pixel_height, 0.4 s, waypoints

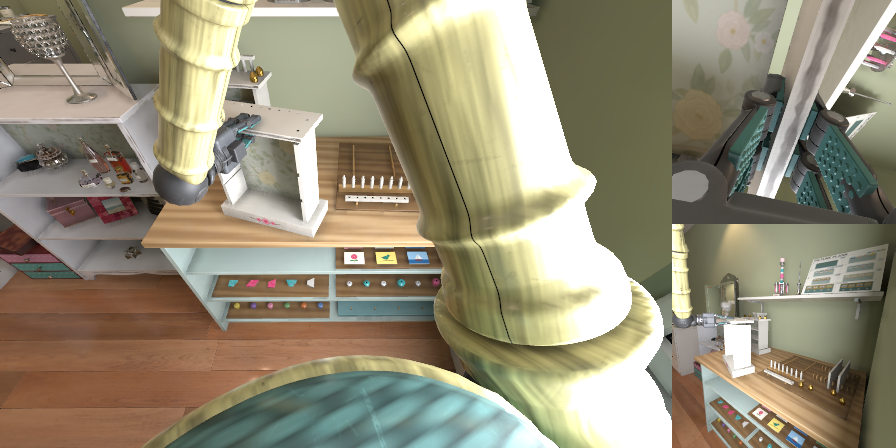R -205 301 608, 32 0 95, -1 -100 0, 12. Base. Camera 615, 0 73 69, 100 0 0

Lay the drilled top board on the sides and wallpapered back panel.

R249129301500500500488 B500500500
